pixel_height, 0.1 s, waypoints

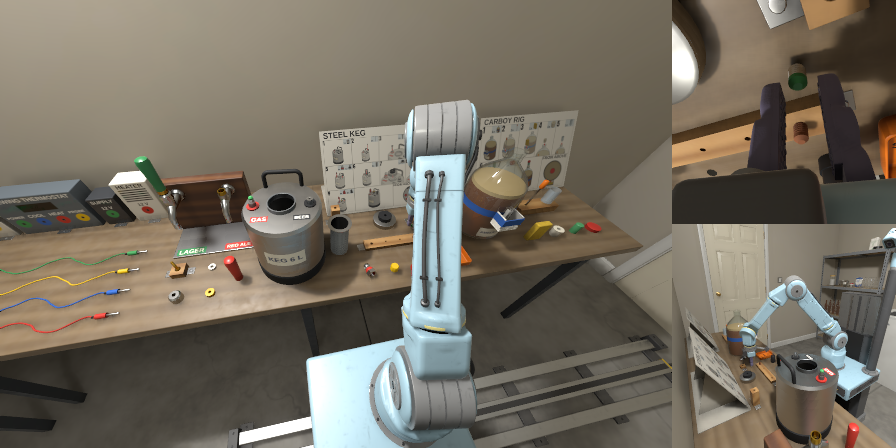R 264 597 565, 0 100 0, 100 0 1, 20. Camera 633, 0 73 68, 100 0 0

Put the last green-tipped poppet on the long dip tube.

R410224025
